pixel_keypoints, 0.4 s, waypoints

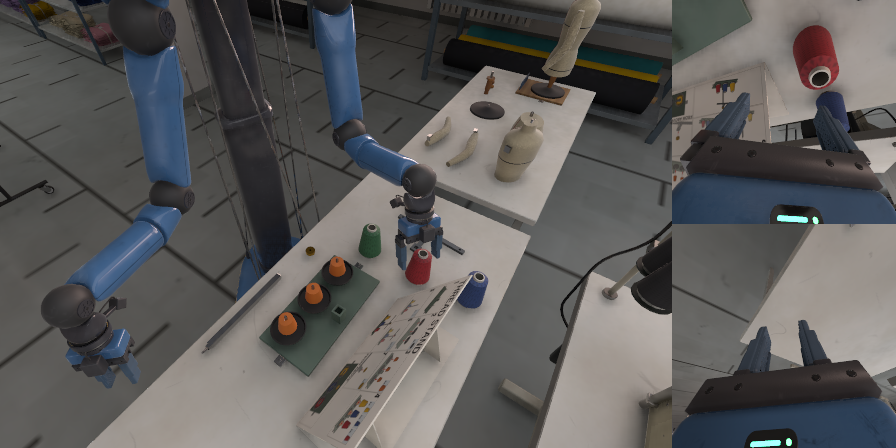R -453 324 729, 5 81 58, 98 -14 11, 40. L 218 89 905, 12 85 51, 93 -28 24, 90. Base. Camera 884, -1 -68 -74

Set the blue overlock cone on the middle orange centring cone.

R261674500272730500302722500 L646508495661558487626577487 B500500500
